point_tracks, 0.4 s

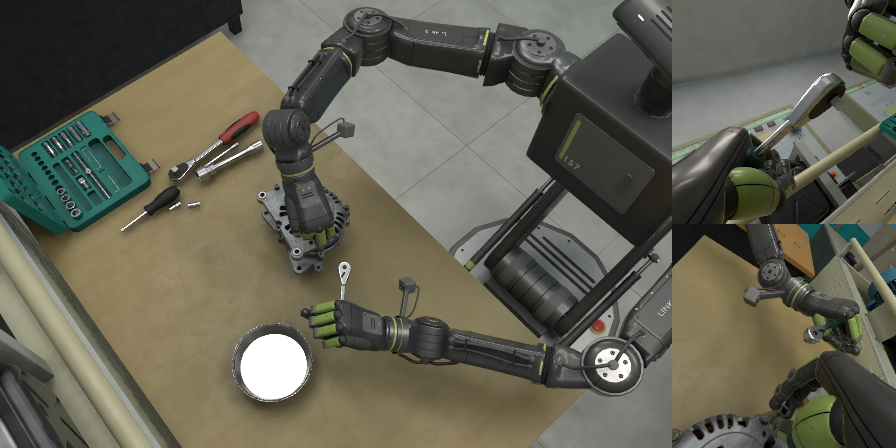R -32 14 1205, -1 47 88, 36 82 -44, 2, tips 16 39 124, 24 58 125, 6 55 125, -10 42 56, -22 41 51. L -57 173 1106, -94 20 29, 35 51 79, 0, tips 26 -67 106, 21 -44 62, 5 -40 64, -10 -36 59, -18 -33 50. Camera 1968, -1 -47 -88
0: (316.7, 198.2, 1.099)
1: (315.7, 225.7, 1.210)
2: (319.9, 235.6, 1.200)
3: (0.016, 0.039, 0.124)
4: (0.024, 0.058, 0.125)
5: (0.006, 0.055, 0.125)
6: (-0.010, 0.042, 0.056)
7: (-0.022, 0.041, 0.051)
10: (368.2, 312.5, 1.072)
11: (304.2, 325.6, 1.114)
12: (299.6, 321.1, 1.099)
13: (0.026, -0.067, 0.106)
14: (0.021, -0.044, 0.062)
15: (0.005, -0.040, 0.064)
16: (-0.010, -0.036, 0.059)
17: (-0.018, -0.033, 0.050)

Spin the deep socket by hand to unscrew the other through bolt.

0: (316.4, 199.1, 1.099)
1: (312.3, 230.1, 1.206)
2: (322.3, 233.2, 1.203)
3: (0.015, 0.041, 0.123)
4: (0.023, 0.057, 0.124)
5: (0.006, 0.054, 0.124)
6: (-0.010, 0.041, 0.059)
7: (-0.021, 0.040, 0.053)
10: (368.1, 312.6, 1.070)
11: (304.0, 325.7, 1.113)
12: (299.4, 321.2, 1.097)
13: (0.027, -0.084, 0.091)
14: (0.020, -0.040, 0.061)
15: (0.005, -0.040, 0.063)
16: (-0.012, -0.038, 0.057)
17: (-0.016, -0.036, 0.049)
